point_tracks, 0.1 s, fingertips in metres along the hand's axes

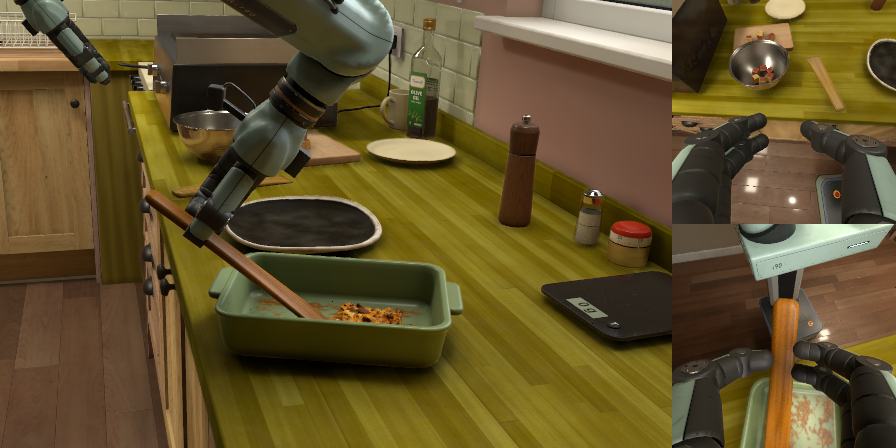R -161 7 943, -62 74 27, 3 -32 95, 21, tips 0 -23 159, 15 20 160, -15 20 160. L -457 -292 1560, 54 68 50, 39 32 -86, 42, tips 0 33 177, 15 -31 178, -15 -32 178. Camera 471, 4 -94 -33
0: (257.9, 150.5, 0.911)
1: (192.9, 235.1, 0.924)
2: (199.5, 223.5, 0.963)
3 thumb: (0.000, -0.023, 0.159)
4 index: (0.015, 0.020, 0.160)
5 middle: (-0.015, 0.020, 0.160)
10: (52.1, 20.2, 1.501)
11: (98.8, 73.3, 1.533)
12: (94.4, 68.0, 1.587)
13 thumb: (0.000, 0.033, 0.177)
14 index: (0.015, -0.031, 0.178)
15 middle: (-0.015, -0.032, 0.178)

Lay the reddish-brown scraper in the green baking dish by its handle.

0: (266.6, 153.7, 0.912)
1: (205.4, 237.8, 0.933)
2: (209.4, 230.2, 0.957)
3 thumb: (0.000, -0.008, 0.151)
4 index: (0.015, 0.008, 0.155)
5 middle: (-0.015, 0.009, 0.155)
10: (52.3, 20.2, 1.501)
11: (99.0, 73.3, 1.533)
12: (94.5, 68.0, 1.587)
13 thumb: (0.000, 0.034, 0.177)
